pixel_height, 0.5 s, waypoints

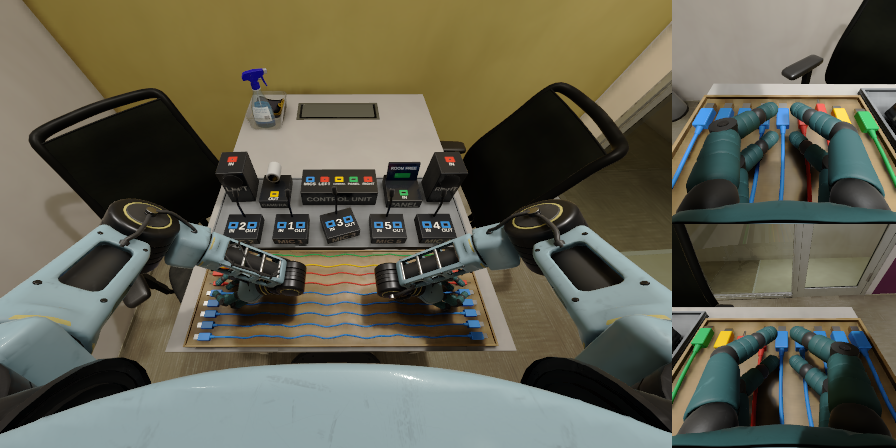R 327 640 193, 91 42 1, 1 0 -100, 12, tips 19 -14 131, 19 14 131, -19 14 131, -19 -14 131. L -306 640 196, -91 42 1, 1 0 100, 12, tips 19 14 131, 19 -14 131, -19 -14 131, -19 14 131. Base. Head 0 57. Camera 683, 0 84 54, 100 0 0

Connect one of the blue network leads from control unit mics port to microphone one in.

R454290038500500500501t500500500i500501500m500501500r500499500 L224290037500499500501t500500500i500500500m500500500r500500500 B500500500
